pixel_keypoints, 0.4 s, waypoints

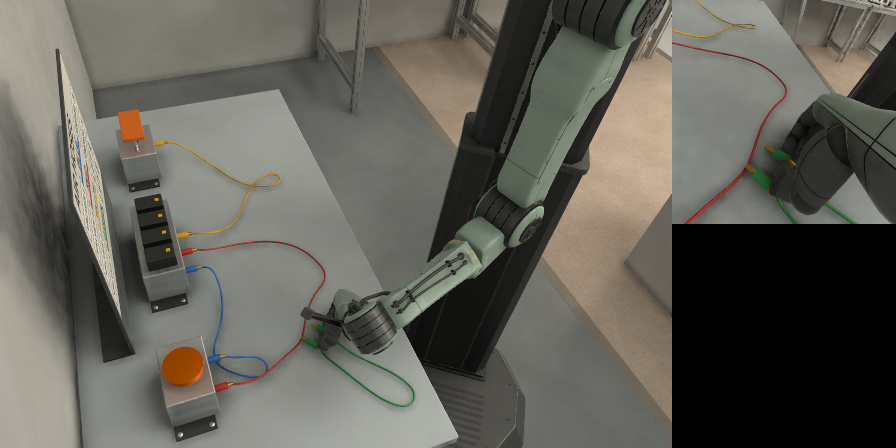R -23 225 1168, -41 61 67, 26 -63 73, 3, tips 22 39 128, 24 69 130, 8 53 89, -13 48 79. Base. Camera 1013, 5 -67 -74

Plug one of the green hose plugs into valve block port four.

R512616500486665502489656498t501509497i501493496m500500493r500500494 B500500500
